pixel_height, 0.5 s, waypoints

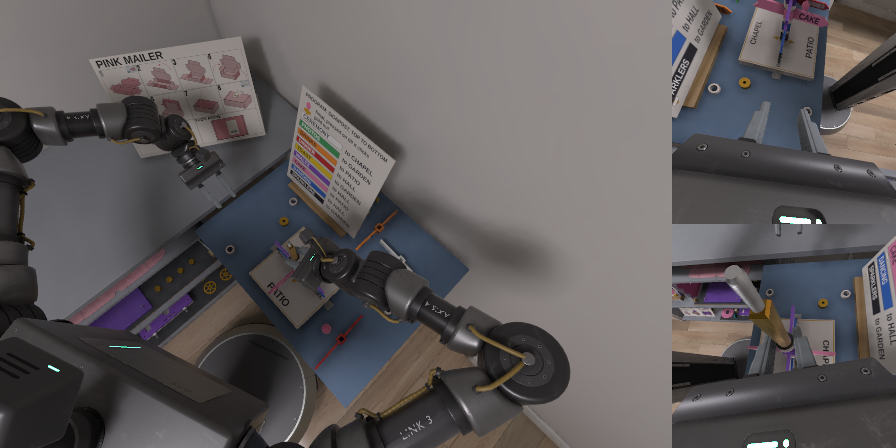R -89 757 227, -61 71 36, 52 0 86, 25. L -297 804 408, 49 71 -51, -72 0 -70, 39. Base. Camera 961, 2 92 38, 100 -2 0

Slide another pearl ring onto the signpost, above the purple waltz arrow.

R295261155500500500475 L224197157 B500500500
